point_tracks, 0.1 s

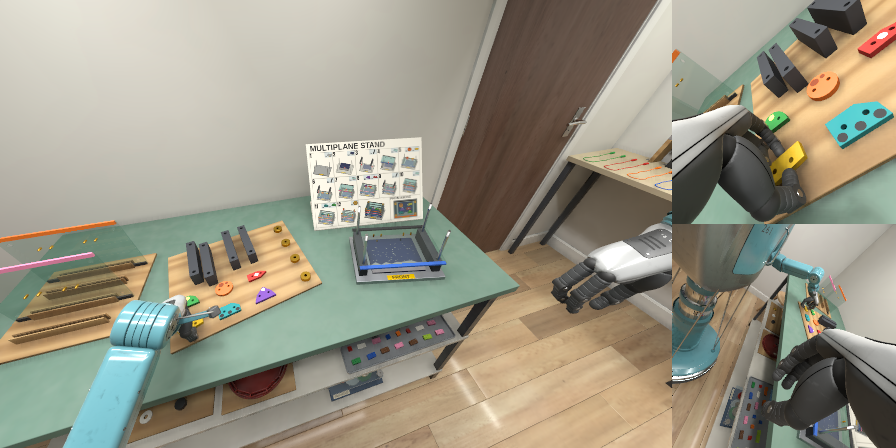R 390 122 364, 0 77 63, -100 -3 3, 26, tips 16 26 125, 24 67 126, 6 68 126. L -349 250 561, 0 77 64, 61 50 -61, 9, tips 18 -29 107, 18 -63 108, 6 -44 67. Base. Head 4 39. Camera 557, 0 -77 -63
0: (649.2, 246.8, 0.288)
1: (598.9, 301.5, 0.363)
2: (568.4, 300.4, 0.365)
3: (0.016, 0.026, 0.125)
4: (0.024, 0.067, 0.126)
5: (0.006, 0.068, 0.126)
10: (167.9, 298.6, 0.484)
11: (192.1, 331.3, 0.552)
12: (189.3, 322.0, 0.569)
13: (0.018, -0.029, 0.107)
14: (0.018, -0.063, 0.108)
15: (0.006, -0.044, 0.067)
base: (0.000, 0.000, 0.000)
head: (0.072, 0.688)

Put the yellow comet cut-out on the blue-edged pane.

0: (649.1, 246.7, 0.288)
1: (598.9, 301.4, 0.363)
2: (568.3, 300.3, 0.365)
10: (164.2, 291.8, 0.470)
11: (188.9, 324.8, 0.540)
12: (187.2, 318.2, 0.552)
13: (0.018, -0.032, 0.105)
14: (0.019, -0.058, 0.106)
15: (0.006, -0.044, 0.065)
head: (0.073, 0.688)
